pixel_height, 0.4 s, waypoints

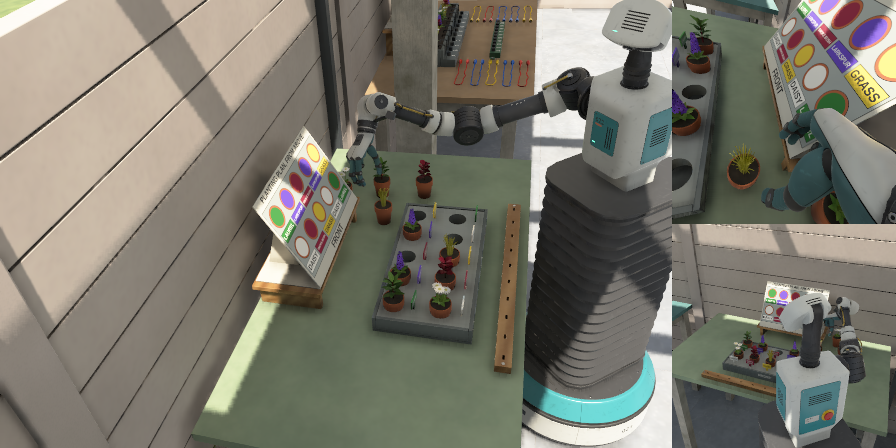R 10 1049 1595, 24 94 -24, -71 0 -70, 67, tips 15 5 124, 23 88 125, 6 88 125, -10 41 66, -21 39 59. Base. Camera 1161, -6 61 79, 100 9 0

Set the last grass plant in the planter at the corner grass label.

R381204021500500501501t500500500i500500500m500501500r500500500l501500500 B500500500
